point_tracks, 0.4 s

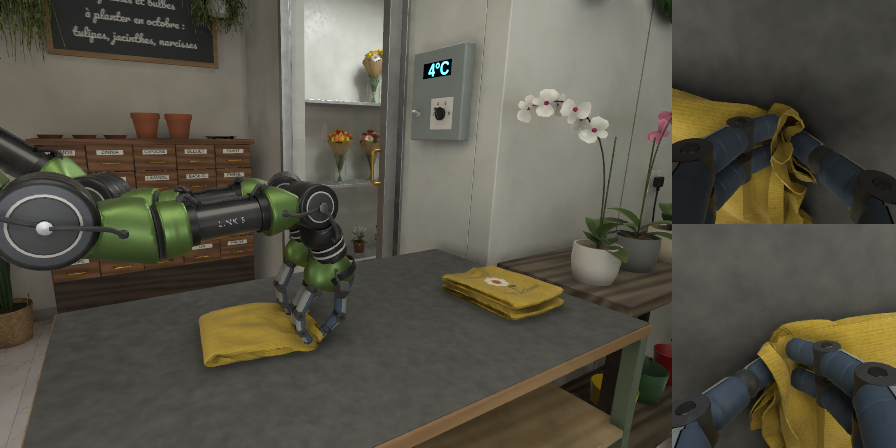R -42 193 715, -27 95 17, -89 -18 -42, 5, tips 0 -12 147, 12 10 147, -12 11 147. L -86 168 824, -23 97 7, 90 18 40, 5, tips 0 12 146, 12 -10 147, -12 -11 147. Base. Camera 1166, 1 -98 -22
0: (329.8, 268.9, 0.695)
1: (318.0, 332.1, 0.720)
2: (305.0, 331.1, 0.710)
3: (0.000, -0.012, 0.147)
4: (0.012, 0.010, 0.147)
5: (-0.012, 0.011, 0.147)
10: (306.4, 248.4, 0.815)
11: (299.0, 305.6, 0.829)
12: (287.4, 304.4, 0.819)
13: (0.000, 0.012, 0.146)
14: (0.012, -0.010, 0.147)
15: (-0.012, -0.011, 0.147)
base: (0.000, 0.000, 0.000)

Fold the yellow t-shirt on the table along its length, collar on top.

0: (329.4, 268.5, 0.696)
1: (315.3, 331.7, 0.719)
2: (305.1, 330.8, 0.710)
3: (0.000, -0.007, 0.146)
4: (0.012, 0.003, 0.147)
5: (-0.012, 0.001, 0.146)
10: (306.1, 248.7, 0.815)
11: (296.5, 305.8, 0.827)
12: (287.2, 304.6, 0.819)
13: (0.000, 0.011, 0.145)
14: (0.012, -0.003, 0.147)
15: (-0.012, -0.008, 0.147)
